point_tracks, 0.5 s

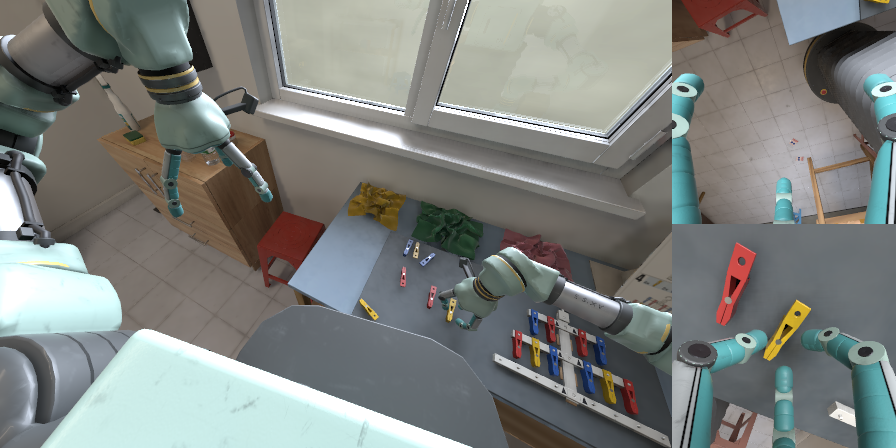R 336 243 625, -3 63 77, 88 38 -27, 36, tips 0 -26 147, 22 13 146, -23 13 147. L -199 -67 398, 0 65 76, 96 21 -18, 142, tips 0 82 147, 71 -41 147, -71 -41 147. Base. Camera 679, 0 -65 -76
0: (477.9, 293.3, 0.533)
1: (445.1, 305.3, 0.633)
2: (465.7, 315.0, 0.618)
3: (0.000, -0.026, 0.147)
4: (0.022, 0.013, 0.146)
5: (-0.023, 0.013, 0.147)
10: (189.4, 117.2, 0.306)
11: (264.2, 193.8, 0.383)
12: (184.8, 177.2, 0.413)
13: (0.000, 0.082, 0.147)
14: (0.071, -0.041, 0.147)
15: (-0.071, -0.041, 0.147)
base: (0.000, 0.000, 0.000)

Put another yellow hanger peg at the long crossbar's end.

0: (475.1, 296.0, 0.544)
1: (445.6, 308.3, 0.643)
2: (461.1, 315.9, 0.631)
3: (0.000, -0.021, 0.147)
4: (0.013, 0.008, 0.146)
5: (-0.019, 0.011, 0.147)
10: (189.4, 117.3, 0.306)
11: (264.1, 193.9, 0.383)
12: (184.7, 177.3, 0.413)
